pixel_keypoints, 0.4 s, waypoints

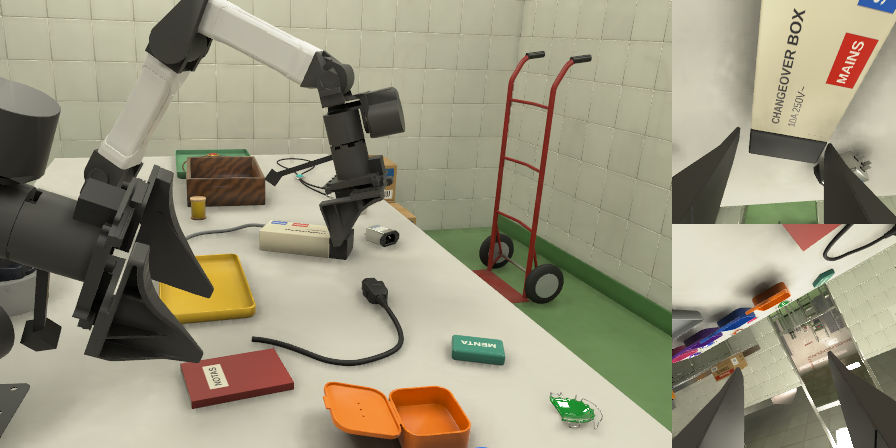R -120 81 509, 90 33 29, -6 -56 82, 75. L 8 13 1000, 22 94 24, 22 -29 93, 75. Camera 358, 4 -95 -31

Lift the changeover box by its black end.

R212576500 L486423507509513504499539508
